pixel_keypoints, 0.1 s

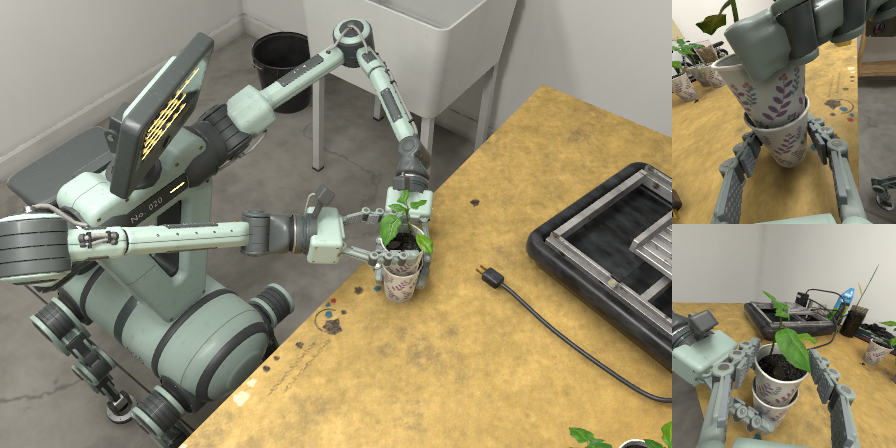R 112 23 1129, 98 4 19, 11 74 -67, 70. L 115 91 1206, -15 92 -37, -99 -11 12, 61. Camera 1002, -1 -67 -74

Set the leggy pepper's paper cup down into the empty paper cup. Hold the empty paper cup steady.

R496531518561506515570563519 L570483500542571500584579500
